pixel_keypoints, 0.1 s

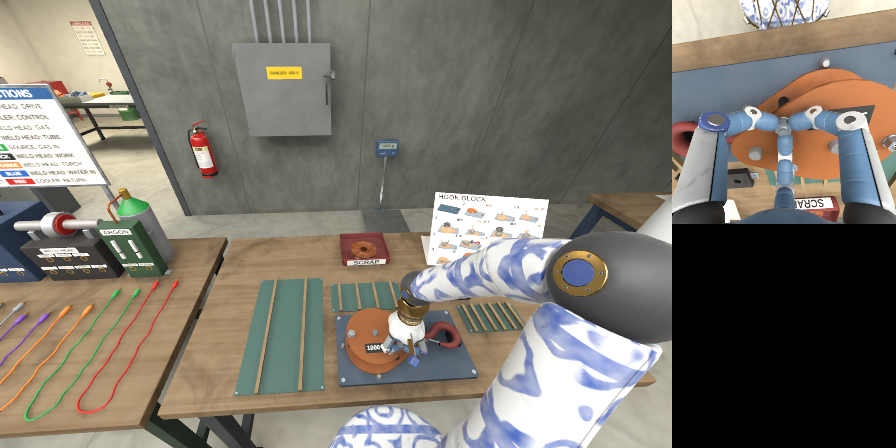R 177 339 678, 0 80 60, -83 -34 45, 14, tips 0 -16 132, 13 7 133, -12 9 133. Base. Camera 744, 0 -80 -60

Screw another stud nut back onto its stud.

R570645500564686501561676499t500515489i479490482m520487482 B500500500
